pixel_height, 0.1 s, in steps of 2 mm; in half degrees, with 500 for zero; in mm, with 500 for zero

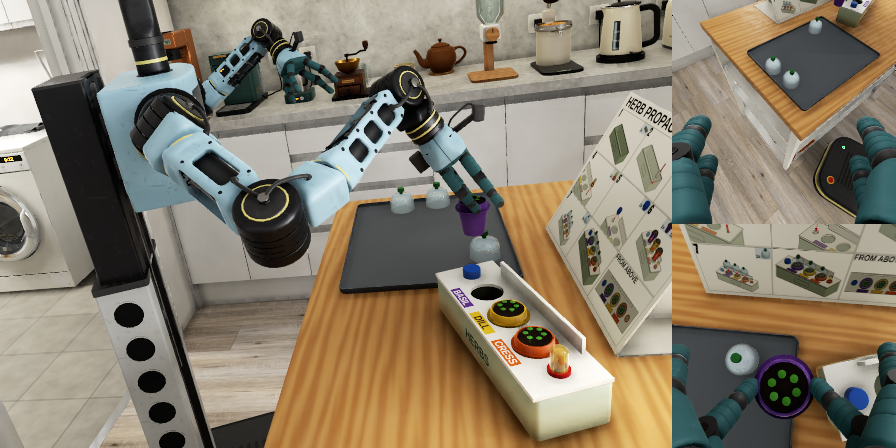R 190 357 893, 54 84 -1, -2 0 -100, 112, tips 19 -80 124, 19 79 125, -19 29 132, -19 -29 133. L -96 246 1501, 50 66 -56, -72 -3 -69, 112, tips 19 66 131, 19 -66 131, -19 -66 131, -19 66 131. Camera 1385, -6 39 92, 99 15 0

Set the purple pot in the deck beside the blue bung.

R484203519500527501500t500500500i500500500m500477494r500523494 L313088570500500500500
